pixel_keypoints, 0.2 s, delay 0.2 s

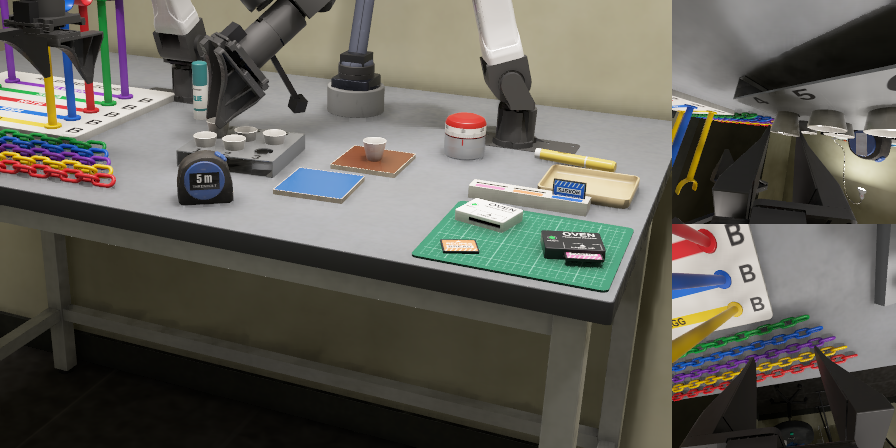R -398 -225 1491, -4 94 33, 91 17 -38, 75. L -179 -161 1521, -71 69 -11, 46 35 -82, 34. Camera 483, 2 -93 -38

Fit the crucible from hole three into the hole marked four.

R229152500 L439270502388356503376343500
